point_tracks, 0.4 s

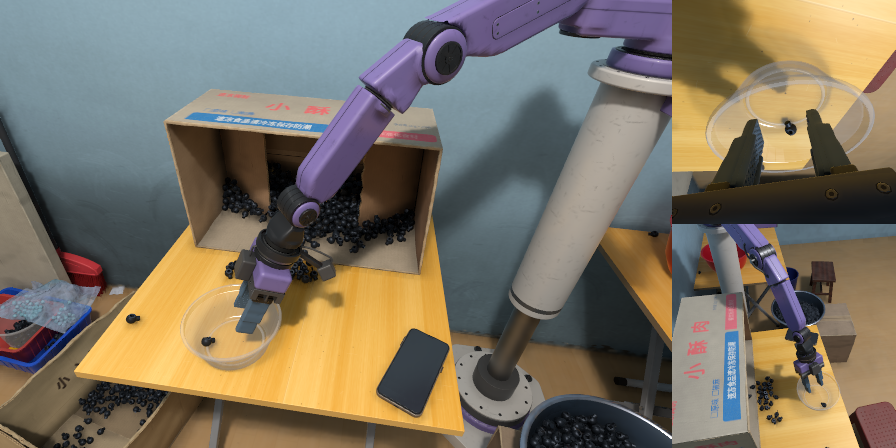R -150 148 622, -45 80 40, 26 55 -80, 45. Camera 546, 5 -82 -57
0: (272.1, 256.9, 0.574)
1: (243.0, 298.5, 0.647)
2: (245.7, 327.2, 0.596)

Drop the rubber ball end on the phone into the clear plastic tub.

0: (286.2, 215.7, 0.540)
1: (254.0, 264.7, 0.614)
2: (257.8, 292.0, 0.562)
